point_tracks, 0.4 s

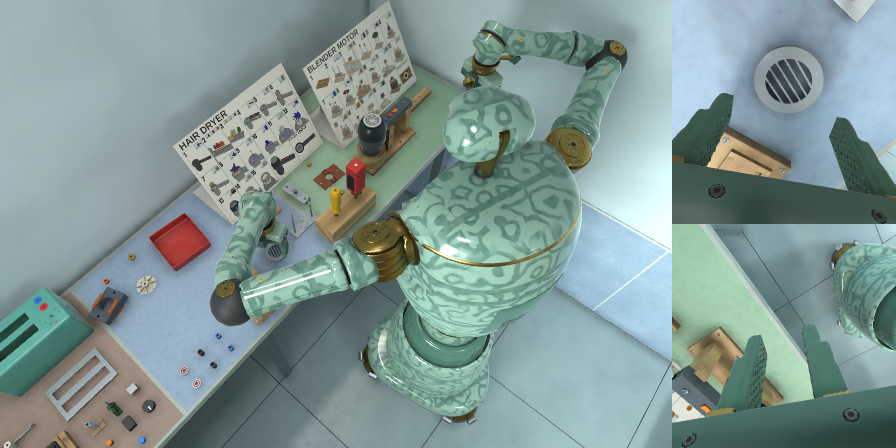R 394 -351 1325, 4 50 87, 48 75 -45, 30. L -186 66 1321, 4 51 86, 95 25 -19, 79. Base. Camera 2029, -4 -50 -86
0: (482.8, 67.1, 1.221)
1: (467.4, 94.8, 1.336)
2: (478.3, 105.9, 1.314)
10: (262.5, 224.6, 1.218)
11: (285.9, 250.6, 1.312)
12: (253.8, 241.5, 1.331)
base: (0.000, 0.000, 0.000)

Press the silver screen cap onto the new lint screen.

0: (482.7, 67.1, 1.221)
1: (467.4, 94.8, 1.337)
2: (478.2, 105.9, 1.314)
10: (265.7, 226.2, 1.245)
11: (288.5, 251.4, 1.339)
12: (256.9, 242.6, 1.358)
